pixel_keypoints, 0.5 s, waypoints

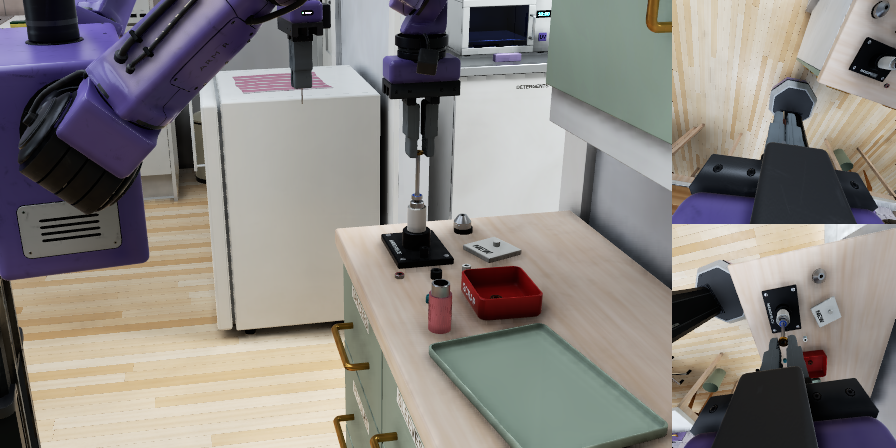R 115 -106 1116, 2 93 36, 98 -8 16, 13. L -54 -227 1276, 2 93 36, 29 34 -89, 5. Base. Camera 467, -2 -93 -36

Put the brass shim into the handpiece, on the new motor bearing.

R583289510575418511588416509 L462166500467286502463281498 B500500500
